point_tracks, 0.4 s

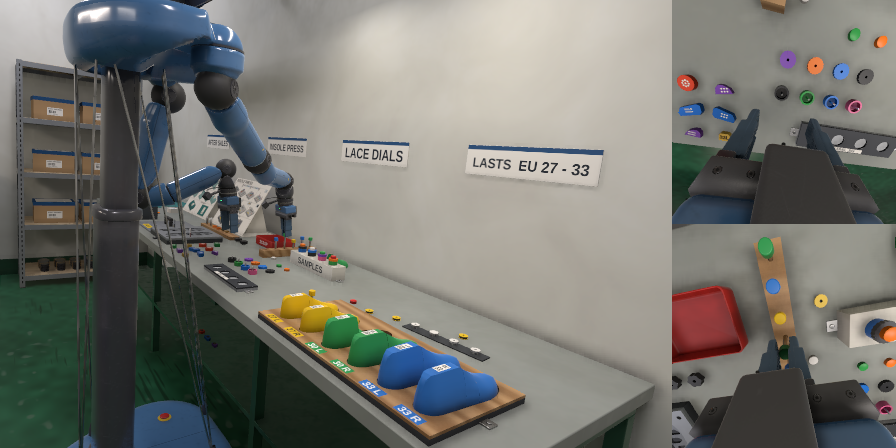R -210 39 1904, 2 97 23, 59 17 -79, 16. L -403 15 1699, 2 98 19, 60 14 -79, 68. Base. Camera 436, 9 -98 -15
0: (284.3, 204.4, 1.877)
1: (283.6, 231.4, 1.918)
2: (287.8, 233.0, 1.890)
10: (226.8, 195.6, 1.677)
11: (233.7, 228.8, 1.665)
12: (224.2, 225.4, 1.734)
base: (0.000, 0.000, 0.000)

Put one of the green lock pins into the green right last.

0: (285.1, 195.7, 1.871)
1: (285.2, 223.2, 1.906)
2: (287.6, 224.0, 1.891)
10: (227.3, 185.8, 1.671)
11: (234.1, 218.9, 1.659)
12: (224.7, 216.0, 1.728)
